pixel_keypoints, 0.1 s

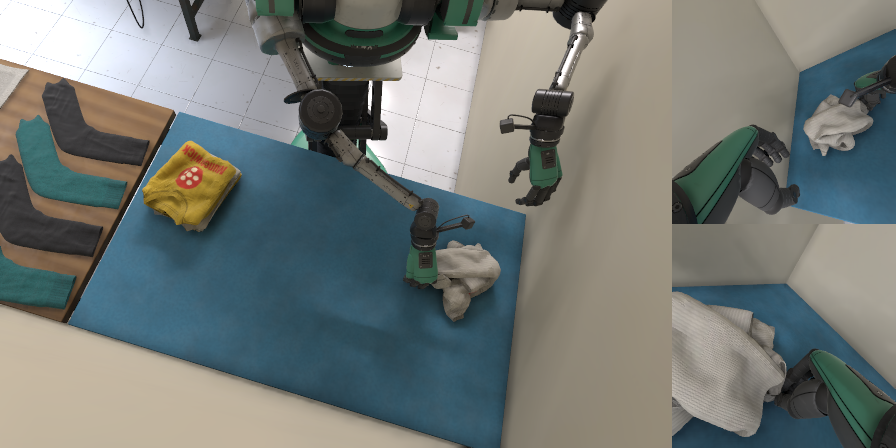R 228 139 1059, -1 34 94, 6 94 -33, 0, tips 14 41 125, 22 52 126, 5 47 123, -13 47 122, -28 49 109. L 441 -84 961, -9 35 93, -26 -91 32, 40, tips 15 -19 124, 21 -74 125, 4 -74 125, -12 -75 122, -28 -77 109. Base. Camera 1031, 9 -35 -93

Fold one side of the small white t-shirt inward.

R592558493581567495583582493t504531485i497481492m500497499r500500500l500501500 L708411499t500500500i500500500m500500500r500500500l500500500 B500500500
